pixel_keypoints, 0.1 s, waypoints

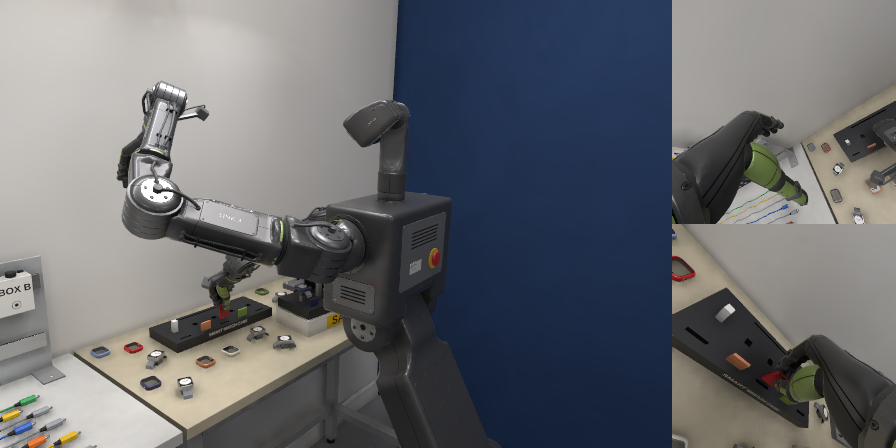R -327 236 1441, 4 87 49, -76 -29 58, 1, tips 14 39 124, 23 54 125, 6 55 125, -11 42 56, -22 42 51. L -430 -88 1157, -3 97 23, 80 16 -58, 96, tips 15 12 123, 21 -106 124, 4 -106 125, -13 -107 122, -28 -104 102. Base. Camera 657, 3 -97 -23

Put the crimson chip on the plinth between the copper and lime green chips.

R380572501388624503386622499t501511496i499496499m500496499r501500500l501499501 L313364500330447500302438500 B500501500
